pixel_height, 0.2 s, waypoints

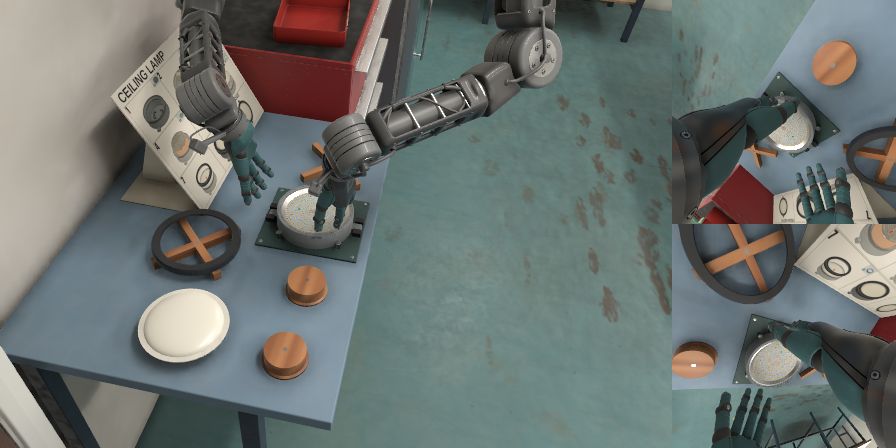R -71 685 822, 84 50 -21, -33 77 55, 42, tips 68 88 87, 33 138 103, 6 151 105, -22 140 103. L -24 684 798, -68 50 53, -63 -77 -9, 40, tips 69 -88 86, 33 -139 102, 6 -145 111, -22 -139 103. Base. Camera 825, 3 69 72, 100 -5 0

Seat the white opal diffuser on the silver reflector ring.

R258193141500493500499t500500500i499500500m500497503r500499500 L284202142500494500501t500500500i500500500m500497496r500500501 B500500500
